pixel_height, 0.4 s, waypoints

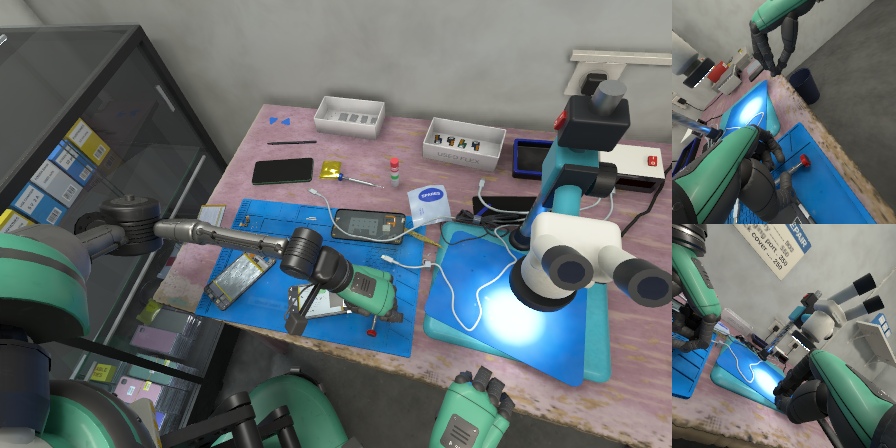R 112 609 82, 39 79 48, 41 -61 68, 0, tips 14 39 124, 21 48 125, 4 50 125, -12 51 122, -28 53 109. L -28 673 207, 2 100 1, -96 1 29, 6, tips 17 -32 107, 18 -62 108, 6 -43 74, -9 -40 66, -21 -39 59. Camera 694, -13 84 52, 99 15 0

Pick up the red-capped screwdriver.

R470380085500500500501t500504499i500501500r500500500l500501500 L376318000500500500501t500500500i500500499m500500500l500500500
